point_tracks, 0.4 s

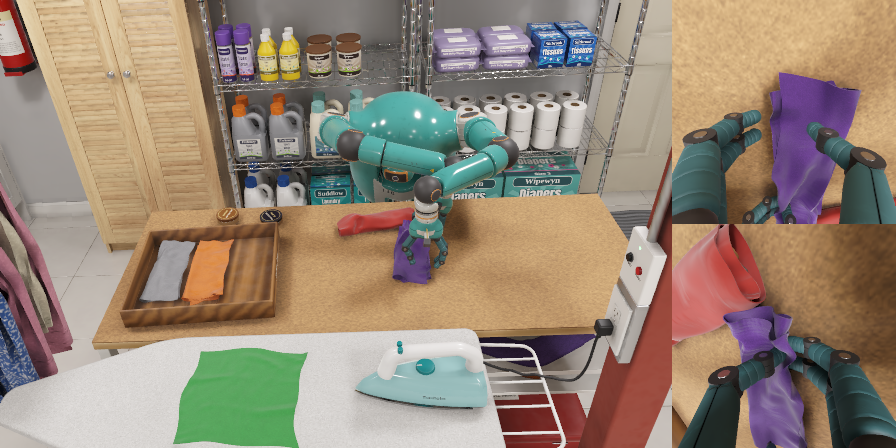R 268 19 1801, -27 75 61, 95 31 5, 0, tips 0 -6 142, 12 9 145, -12 8 144. L 250 102 1655, 6 81 58, -99 -3 15, 50, tips 0 34 146, 12 -33 147, -12 -33 147. Base. Camera 1102, -5 -81 -58
0: (437.4, 199.0, 1.728)
1: (419.5, 228.2, 1.801)
2: (425.7, 230.2, 1.802)
3: (0.000, -0.006, 0.142)
4: (0.012, 0.009, 0.145)
5: (-0.012, 0.008, 0.144)
10: (425.1, 224.7, 1.586)
11: (411.2, 258.9, 1.660)
12: (436.5, 259.9, 1.650)
13: (0.000, 0.034, 0.146)
14: (0.012, -0.033, 0.147)
15: (-0.012, -0.033, 0.147)
base: (0.000, 0.000, 0.000)

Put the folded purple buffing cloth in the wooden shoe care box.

0: (437.5, 199.0, 1.728)
1: (419.6, 228.3, 1.801)
2: (425.8, 230.3, 1.802)
3: (0.000, 0.009, 0.134)
4: (0.012, -0.004, 0.139)
5: (-0.012, -0.004, 0.139)
10: (425.0, 225.3, 1.588)
11: (411.3, 259.4, 1.662)
12: (436.5, 260.5, 1.652)
